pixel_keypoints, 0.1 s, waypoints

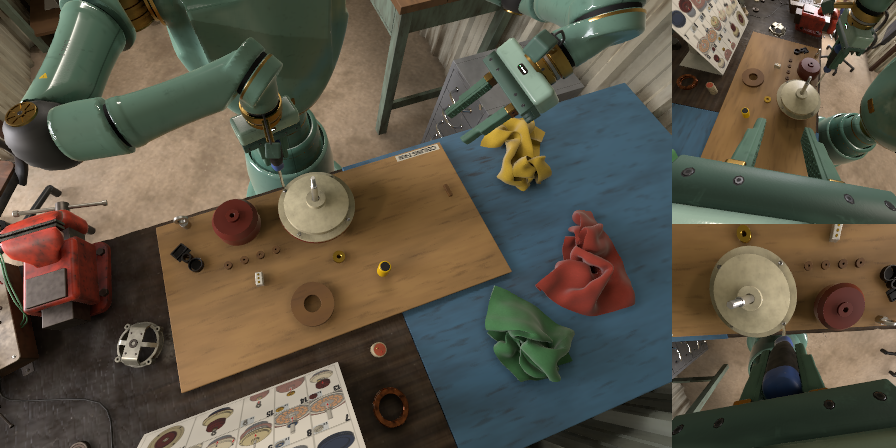R -124 -140 677, -1 38 93, -87 45 -19, 29. L 206 -165 545, -67 48 56, -33 -88 35, 45. Base. Camera 801, 0 -38 -93

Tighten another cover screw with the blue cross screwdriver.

R428334502443384505436406497 L698268501616326501634372501 B500501500
